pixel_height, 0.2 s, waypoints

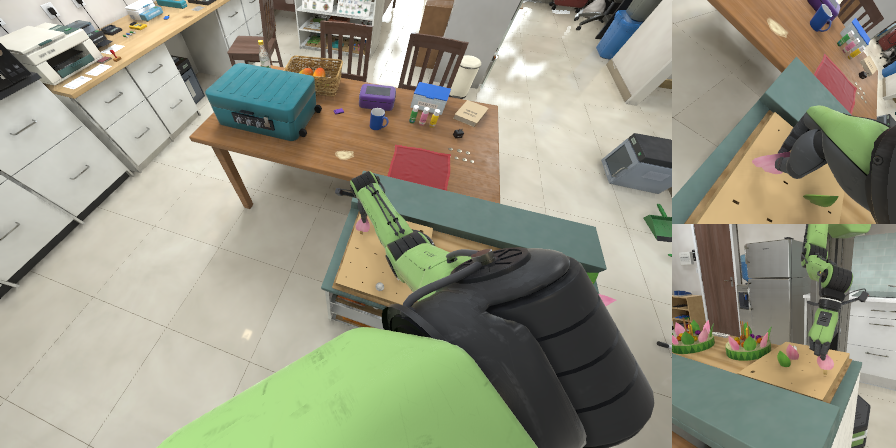R 109 772 509, 3 93 -36, 32 33 89, 0, tips 15 39 124, 17 56 125, 7 44 68, -10 40 60. Base. Head -28 58. Camera 897, 0 85 53, 100 0 0

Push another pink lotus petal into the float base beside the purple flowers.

R364214159503521502500t501511496i502490497m500500497r500501497 B500500500
